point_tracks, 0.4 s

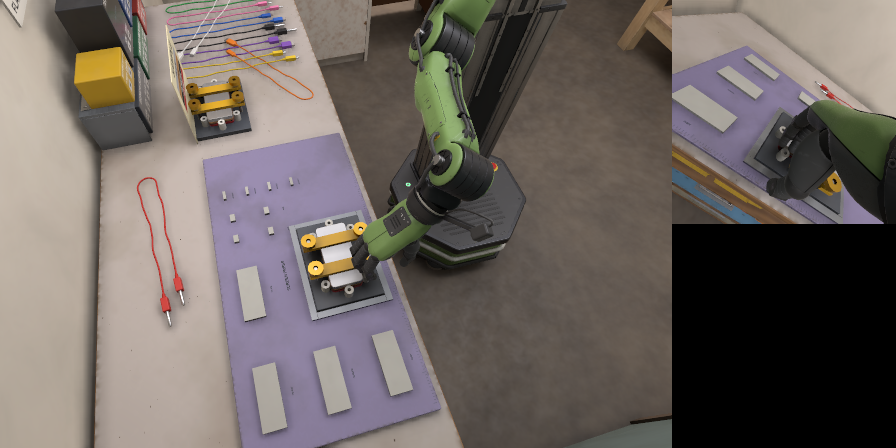R 91 75 714, 5 53 85, -94 30 -13, 46, tips 15 16 124, 21 77 125, 4 78 125, -11 83 122. Base. Camera 728, 1 -51 -86
0: (391.4, 230.2, 0.612)
1: (404.1, 259.7, 0.718)
2: (369.1, 271.5, 0.710)
3: (0.015, 0.016, 0.124)
4: (0.021, 0.077, 0.125)
5: (0.004, 0.078, 0.125)
6: (-0.011, 0.083, 0.122)
base: (0.000, 0.000, 0.000)

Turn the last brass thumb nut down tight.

0: (382.7, 210.2, 0.634)
1: (391.2, 240.8, 0.744)
2: (357.1, 250.4, 0.732)
4: (0.021, 0.077, 0.126)
5: (0.004, 0.077, 0.125)
6: (-0.013, 0.077, 0.121)
